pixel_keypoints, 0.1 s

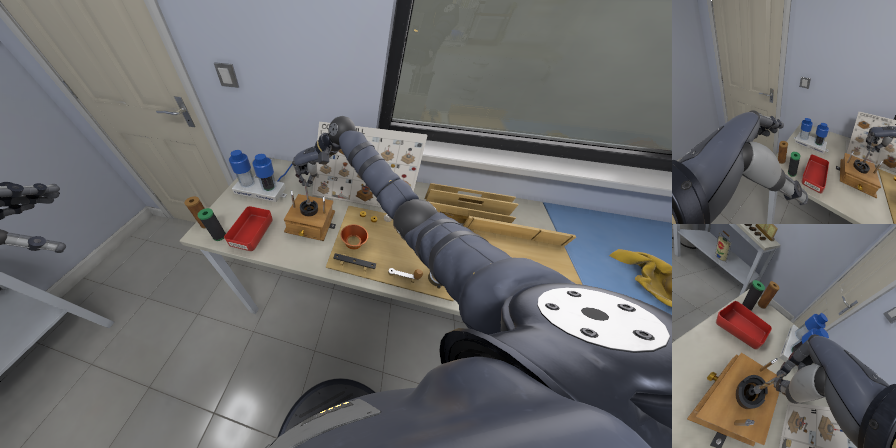R -102 -139 751, -7 64 76, -96 -25 12, 0, tips 16 38 124, 17 54 126, 6 45 63, -10 43 56, -22 42 51. L -470 -11 369, 53 2 85, 50 80 -33, 96, tips 15 12 123, 21 -106 124, 4 -106 125, -13 -107 122, -28 -104 102. Base. Head -24 49. Camera 672, 0 -66 -75

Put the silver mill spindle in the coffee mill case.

R468390504473440502465437504t502511496i502489495m500499500r500499500l500500500 L100481501 B500500500
